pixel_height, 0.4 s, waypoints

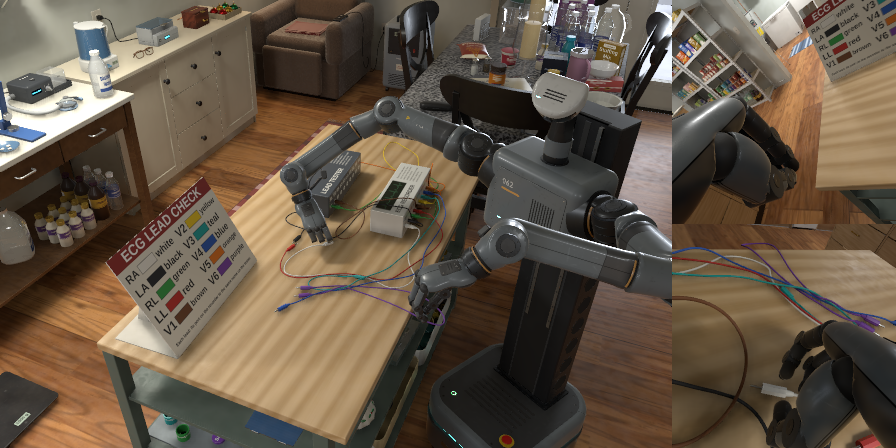R -38 1103 1519, 27 95 17, 26 10 -96, 11, tips 17 27 107, 26 65 109, 6 44 75, -13 40 67. L 175 832 902, -19 98 -2, 98 19 7, 0, tips 16 -41 122, 24 -52 125, 6 -51 125, -13 -52 121. Base. Camera 1129, 0 57 82, 100 0 0

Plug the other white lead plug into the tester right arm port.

R324237021499504501499t500500500i500500500m500500499r500500499 L423307296500501500500t500500500i500502500m500501500r500500500 B500500501
